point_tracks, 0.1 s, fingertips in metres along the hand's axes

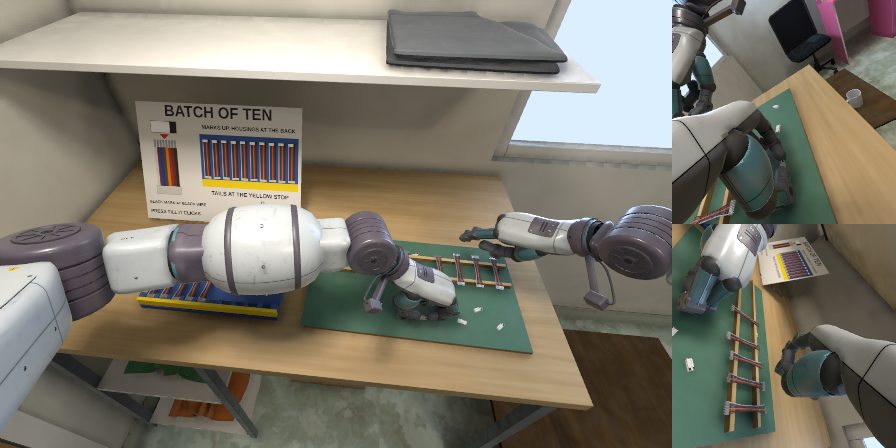R 358 55 702, 10 33 94, -80 -53 27, 0, tips 44 96 117, 40 136 150, 8 49 80. L 183 195 681, 7 69 72, -100 5 5, 3, tips 24 -41 133, 27 -73 136, 9 -55 79. Base. Head 0 46. Camera 631, 0 -70 -72
0: (525.8, 231.4, 0.590)
1: (505.0, 251.1, 0.700)
2: (496.3, 246.1, 0.705)
3 thumb: (0.044, 0.096, 0.117)
4 index: (0.040, 0.136, 0.150)
5 middle: (0.008, 0.049, 0.080)
10: (430.6, 284.1, 0.595)
11: (416.8, 316.3, 0.681)
12: (428.0, 315.9, 0.680)
13 thumb: (0.024, -0.041, 0.133)
14 index: (0.027, -0.073, 0.136)
15 middle: (0.009, -0.055, 0.079)
base: (0.000, 0.000, 0.000)
head: (-0.001, 0.798)

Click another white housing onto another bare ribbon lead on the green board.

0: (525.7, 231.4, 0.590)
1: (505.0, 251.1, 0.700)
2: (496.3, 246.0, 0.705)
3 thumb: (0.045, 0.096, 0.118)
10: (431.3, 282.0, 0.590)
11: (418.1, 314.7, 0.676)
12: (427.9, 314.4, 0.675)
13 thumb: (0.025, -0.047, 0.131)
14 index: (0.028, -0.066, 0.132)
